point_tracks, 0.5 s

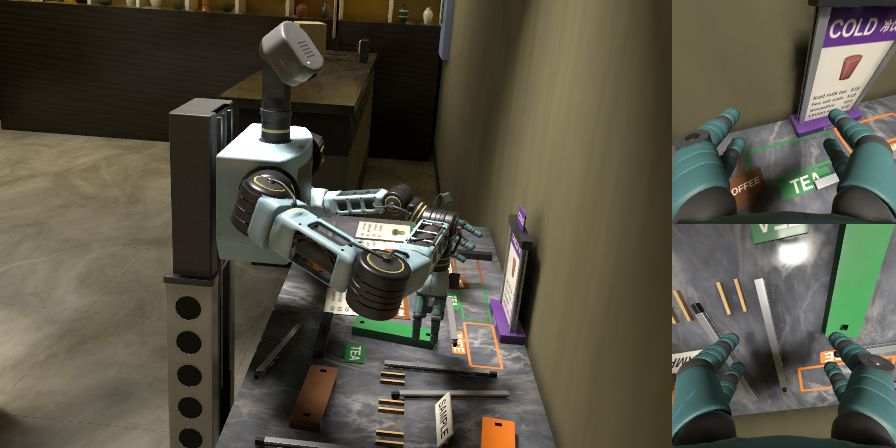R 194 212 1469, -5 94 34, 25 -31 91, 94, tips 19 -55 131, 19 55 131, -19 55 131, -19 -54 131. L 343 56 1798, 82 54 -19, -39 29 -88, 92, tips 19 54 131, 19 -54 131, -19 -53 132, -19 54 131. Base. Camera 782, 5 -94 -34
0: (433.0, 271.4, 1.429)
1: (423.8, 336.3, 1.417)
2: (431.0, 312.1, 1.521)
3: (0.019, -0.055, 0.131)
4: (0.019, 0.055, 0.131)
5: (-0.019, 0.055, 0.131)
6: (-0.019, -0.054, 0.131)
10: (428.9, 219.5, 1.820)
11: (463.4, 251.8, 1.749)
12: (473.1, 238.1, 1.847)
13: (0.019, 0.054, 0.131)
14: (0.019, -0.054, 0.131)
15: (-0.019, -0.053, 0.132)
16: (-0.019, 0.054, 0.131)
base: (0.000, 0.000, 0.000)

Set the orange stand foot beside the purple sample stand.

0: (463.9, 296.9, 1.305)
1: (440.4, 360.6, 1.316)
2: (472.0, 346.7, 1.373)
3: (0.019, -0.044, 0.132)
4: (0.019, 0.043, 0.131)
5: (-0.019, 0.043, 0.131)
6: (-0.019, -0.043, 0.131)
10: (428.9, 219.5, 1.819)
11: (463.4, 251.8, 1.748)
12: (473.1, 238.1, 1.846)
15: (-0.019, -0.054, 0.132)
16: (-0.019, 0.055, 0.131)
